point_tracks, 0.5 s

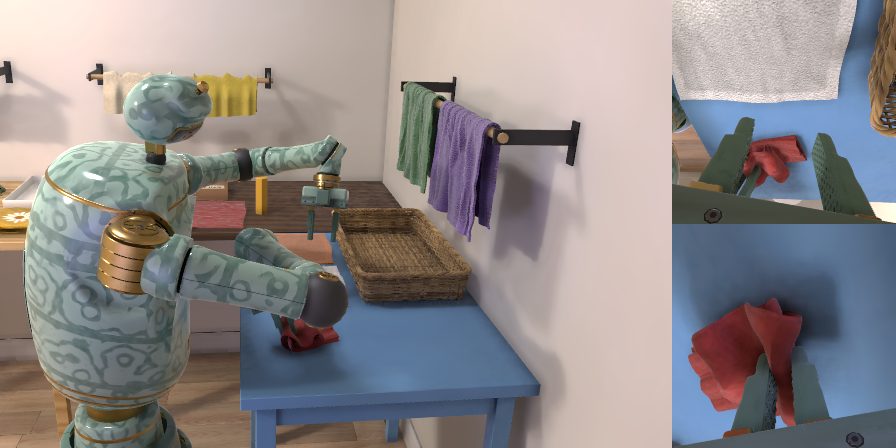R -106 231 1397, 28 88 38, -94 33 -8, 13. L -35 31 1596, -9 100 -1, 99 9 -15, 47. Base. Camera 715, 4 -94 -33
0: (269.3, 282.2, 1.352)
1: (293.7, 326.3, 1.399)
2: (279.5, 331.3, 1.396)
10: (325.3, 187.5, 1.598)
11: (334.2, 236.5, 1.591)
12: (307.8, 234.1, 1.601)
base: (0.000, 0.000, 0.000)

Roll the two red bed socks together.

0: (278.0, 272.4, 1.345)
1: (291.5, 320.8, 1.391)
2: (279.0, 323.3, 1.386)
